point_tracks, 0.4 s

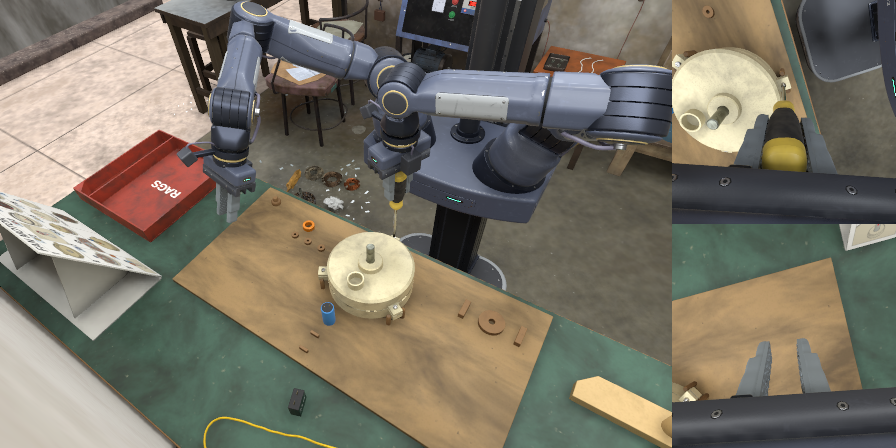R -226 -24 880, -18 82 55, -72 -49 49, 24. L 123 -69 851, 7 66 75, 84 -44 31, 29. Base. Camera 1673, -7 -66 -75
0: (228.6, 159.6, 0.814)
1: (232.4, 216.6, 0.869)
2: (219.9, 206.6, 0.891)
10: (398.9, 140.9, 0.761)
11: (405.8, 183.9, 0.858)
12: (386.4, 193.9, 0.843)
base: (0.000, 0.000, 0.000)

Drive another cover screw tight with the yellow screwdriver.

0: (228.5, 159.9, 0.815)
1: (232.3, 216.9, 0.869)
2: (219.8, 206.8, 0.891)
10: (398.6, 139.9, 0.762)
11: (395.5, 184.6, 0.858)
12: (396.1, 191.6, 0.845)
